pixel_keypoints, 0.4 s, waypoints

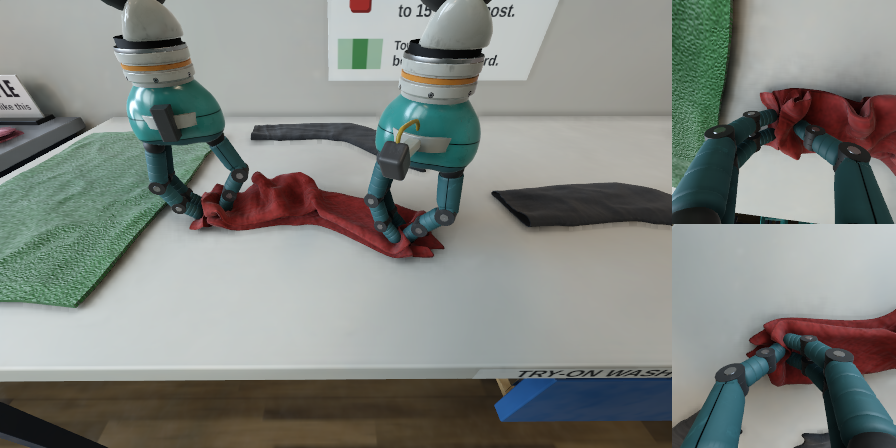R 81 5 317, 0 77 64, -87 -32 38, 0, tips 0 -7 146, 12 7 147, -12 9 147. L -168 -29 358, 0 76 65, 98 -12 14, 17, tips 0 19 145, 12 -15 147, -12 -15 147. Base. Head 0 40. Camera 1047, 0 -77 -64

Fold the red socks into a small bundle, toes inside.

R590359510577513506560505506t500526484i500480490m500480490 L342331509383468502368470509t500495501i500509500m500507500 B500500500
